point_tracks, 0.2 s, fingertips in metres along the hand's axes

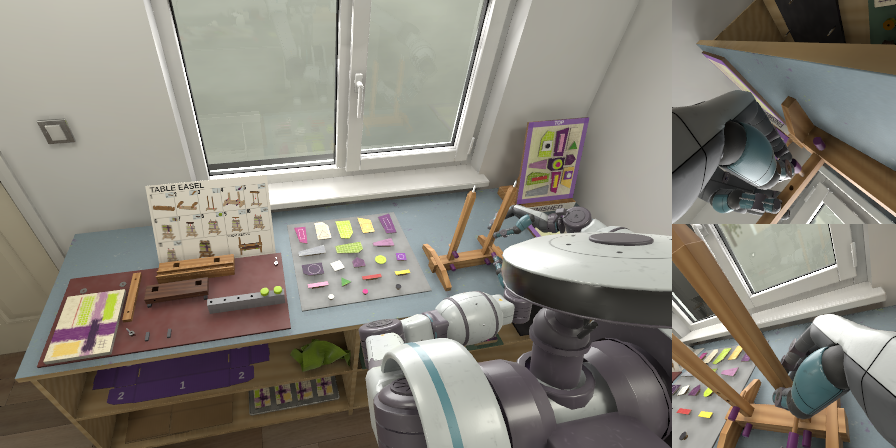R 566 24 1420, -81 52 26, -20 -66 72, 14, tips 21 42 153, 30 75 154, 7 77 155. L 577 130 1412, -23 -66 71, -87 -18 -45, 0, tips 21 -47 153, 25 -65 155, 8 -54 93. Base. Camera 1112, 2 -75 -67
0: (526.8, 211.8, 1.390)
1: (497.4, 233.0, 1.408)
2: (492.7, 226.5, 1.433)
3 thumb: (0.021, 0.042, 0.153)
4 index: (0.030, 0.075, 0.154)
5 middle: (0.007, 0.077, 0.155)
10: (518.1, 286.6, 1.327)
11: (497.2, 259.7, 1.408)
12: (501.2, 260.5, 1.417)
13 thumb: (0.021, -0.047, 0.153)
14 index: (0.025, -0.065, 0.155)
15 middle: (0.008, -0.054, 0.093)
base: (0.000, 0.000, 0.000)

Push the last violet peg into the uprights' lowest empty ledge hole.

0: (526.5, 213.3, 1.394)
1: (496.3, 233.3, 1.417)
2: (493.5, 229.5, 1.431)
3 thumb: (0.021, 0.068, 0.143)
4 index: (0.029, 0.056, 0.147)
5 middle: (0.007, 0.063, 0.149)
10: (516.2, 284.0, 1.334)
11: (495.6, 257.5, 1.416)
12: (499.5, 258.3, 1.425)
13 thumb: (0.021, -0.052, 0.153)
